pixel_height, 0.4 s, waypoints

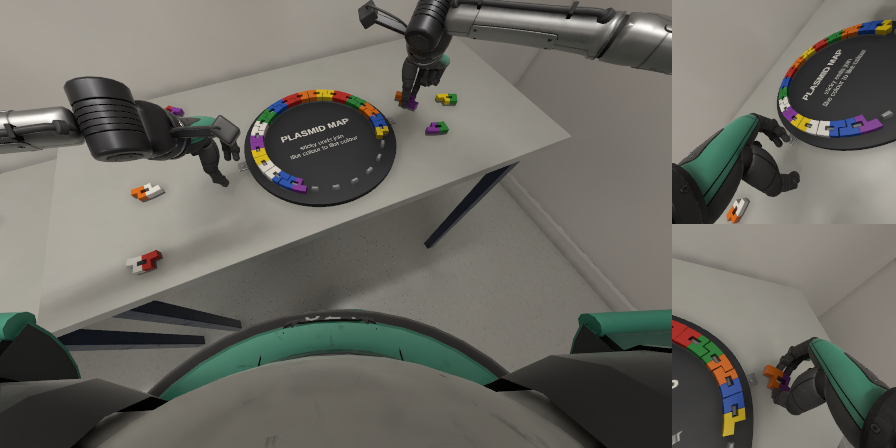R 167 363 507, 0 100 1, 46 -1 89, 25, tips 15 27 124, 24 66 125, 7 66 126, -10 43 56, -22 41 51. L -208 367 303, 0 100 0, -2 0 -100, 47, tips 15 -16 124, 24 -78 126, 7 -78 125, -10 -41 66, -22 -39 60. Base. Head -2 58. Camera 447, 0 90 44, 100 0 0

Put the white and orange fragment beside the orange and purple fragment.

R392107083500422499485t502522493i499489497m499489496r500500500l500500500 L164171069499463501501t500500500i500500500m500500500r500501500l501500500 B500500500
